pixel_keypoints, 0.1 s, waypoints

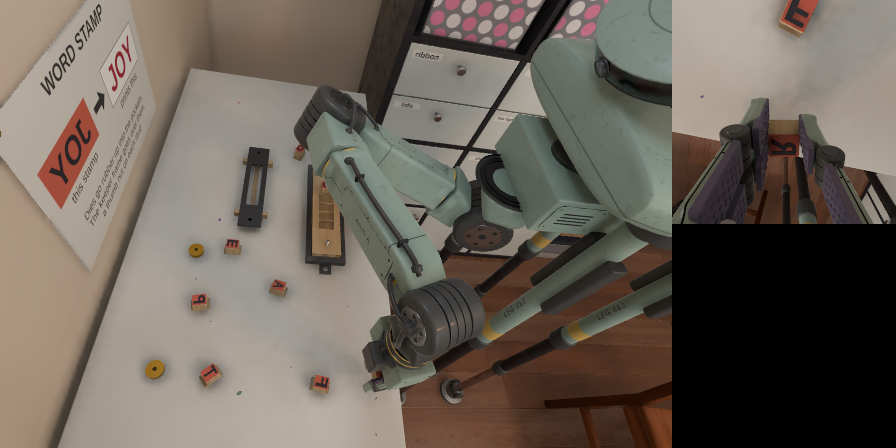R 64 238 590, -19 57 80, -25 -82 52, 23. Base. Camera 658, 18 -57 -80

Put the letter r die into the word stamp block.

R535560564523621565511599546 B501499500
